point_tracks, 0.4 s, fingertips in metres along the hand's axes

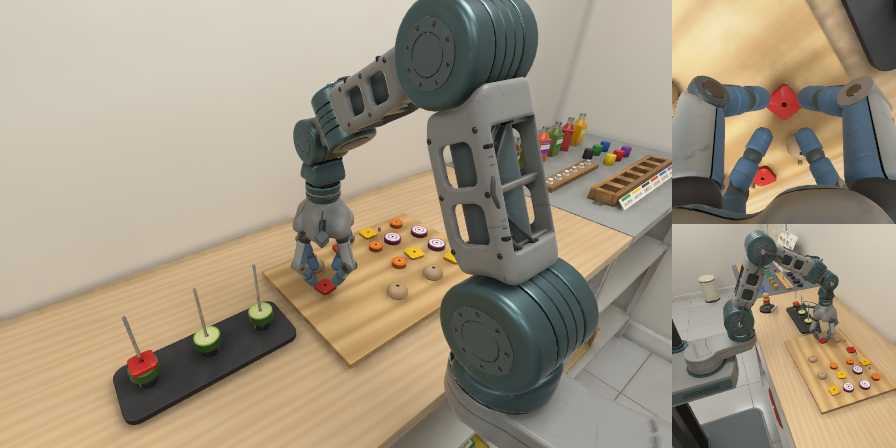R -21 89 735, 0 86 52, -71 -36 61, 43, tips 0 -31 157, 31 0 157, 0 31 157, -31 0 157. Base. Camera 516, -1 -86 -52
0: (322.7, 215.3, 0.674)
1: (335.6, 276.5, 0.716)
2: (313.1, 262.3, 0.754)
3 thumb: (0.000, -0.031, 0.157)
4 index: (0.031, 0.000, 0.157)
5 middle: (0.000, 0.031, 0.157)
6 ring: (-0.031, 0.000, 0.157)
base: (0.000, 0.000, 0.000)

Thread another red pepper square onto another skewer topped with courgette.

0: (322.9, 227.5, 0.687)
1: (335.6, 286.9, 0.729)
2: (313.4, 272.4, 0.768)
4 index: (0.032, 0.000, 0.157)
